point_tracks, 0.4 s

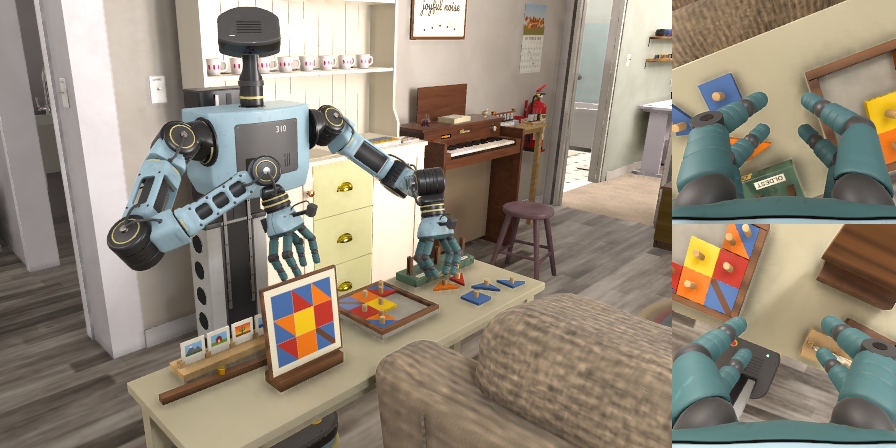R -79 92 1225, 33 93 15, -43 29 -86, 69, tips 19 -43 131, 19 43 131, -19 43 131, -19 -43 131. L 256 115 1372, 12 99 -3, -93 11 -34, 30, tips 19 23 131, 19 -23 131, -19 -23 131, -19 23 131. Base. Camera 1407, 0 -95 -31
0: (279.9, 214.0, 1.208)
1: (308.3, 258.2, 1.263)
2: (288.6, 272.5, 1.187)
3: (0.019, -0.043, 0.131)
4: (0.019, 0.043, 0.131)
5: (-0.019, 0.043, 0.131)
6: (-0.019, -0.043, 0.131)
10: (433.1, 221.2, 1.375)
11: (430.3, 271.0, 1.363)
12: (448.2, 268.3, 1.380)
13: (0.019, 0.023, 0.131)
14: (0.019, -0.023, 0.131)
15: (-0.019, -0.023, 0.131)
16: (-0.019, 0.023, 0.131)
base: (0.000, 0.000, 0.000)

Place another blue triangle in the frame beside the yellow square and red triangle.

0: (280.0, 214.0, 1.208)
1: (308.4, 258.2, 1.264)
2: (288.7, 272.5, 1.187)
10: (466.5, 219.4, 1.422)
11: (464.6, 267.7, 1.409)
12: (481.2, 264.9, 1.427)
15: (-0.019, -0.024, 0.131)
